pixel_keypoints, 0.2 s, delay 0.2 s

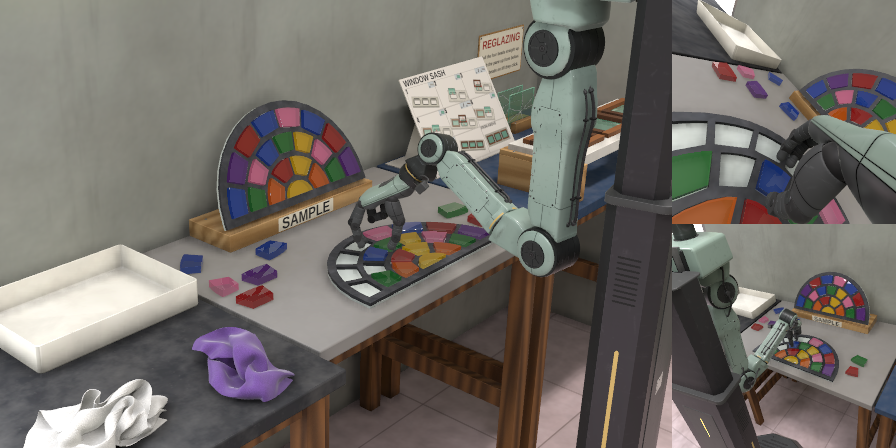R 94 39 2175, -3 92 38, -96 -13 26, 49, tips 20 21 148, 31 89 150, 8 89 150, -13 52 68. Base. Camera 927, 1 -92 -39

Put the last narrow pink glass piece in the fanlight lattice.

R522433485538510486503505484t500494500i499508500m500507500r500496511
